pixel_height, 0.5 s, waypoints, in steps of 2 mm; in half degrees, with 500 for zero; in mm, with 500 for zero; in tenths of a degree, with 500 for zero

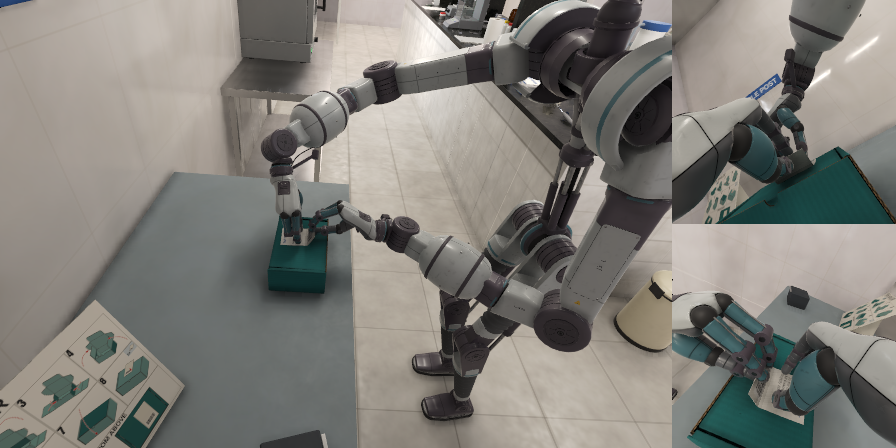R -57 687 798, 21 98 -5, -1 -5 -100, 17, tips 22 32 154, 23 84 154, 9 55 93. L -5 671 809, -88 47 -3, 47 88 1, 1, tips 22 -45 153, 30 -67 155, 5 -68 154. Base. Camera 1575, 5 63 78, 100 -8 0

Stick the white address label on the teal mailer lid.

R298233441499500499502t501498500i500500500m500500500 L316225453500500491524t500513499i500488500m500490501 B500500500
